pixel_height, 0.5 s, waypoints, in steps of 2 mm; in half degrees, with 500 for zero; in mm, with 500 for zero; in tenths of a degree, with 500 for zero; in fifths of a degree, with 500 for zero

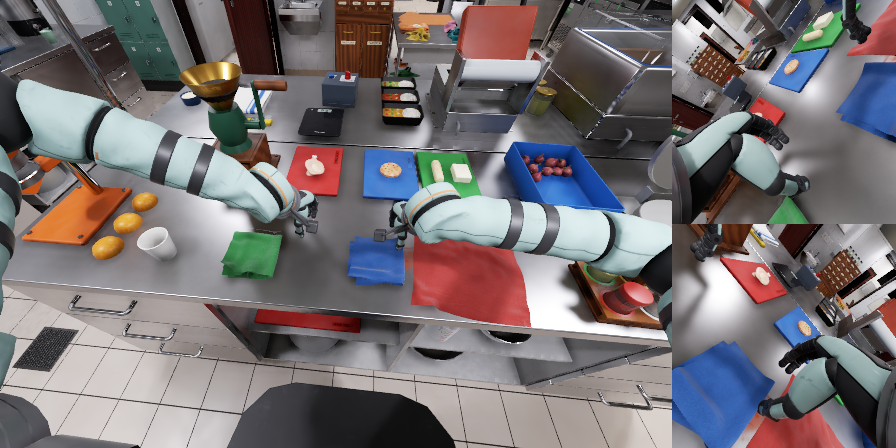R 130 450 349, -1 100 1, 0 -1 100, 48, tips 13 9 105, 18 69 105, 4 70 105. L -69 445 376, 0 100 0, -32 0 -95, 48, tips 12 -9 104, 17 -69 105, 3 -70 105. Base. Head 6 46. Camera 1424, -1 77 64, 100 1 0

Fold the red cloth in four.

R394235486499511500501t500500500i500500500m500500500 L300219489500488500501t500500500i500500500m500500500 B500500500 E501500
